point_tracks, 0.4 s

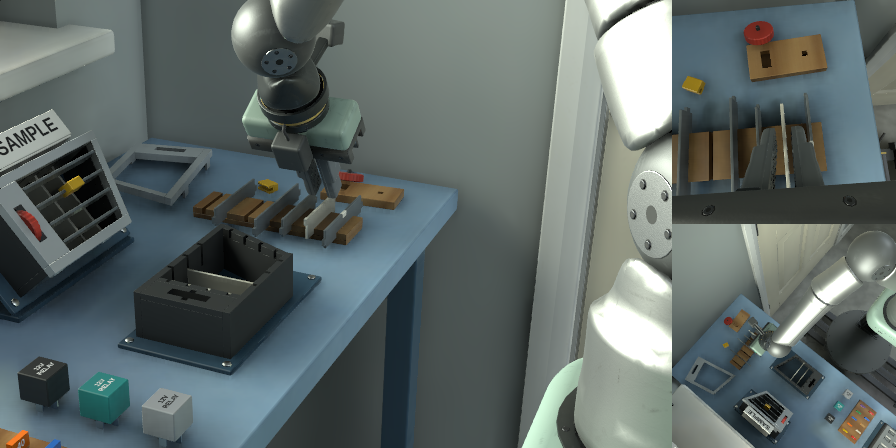R -14 -44 1162, 19 58 79, 93 16 -34, 13. Base. Camera 487, 2 -91 -41
0: (297.5, 108.6, 1.067)
1: (307.9, 179.8, 1.168)
2: (335.7, 184.4, 1.157)
base: (0.000, 0.000, 0.000)

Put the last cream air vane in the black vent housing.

0: (297.7, 126.6, 1.074)
1: (308.0, 195.8, 1.175)
2: (335.7, 200.5, 1.164)
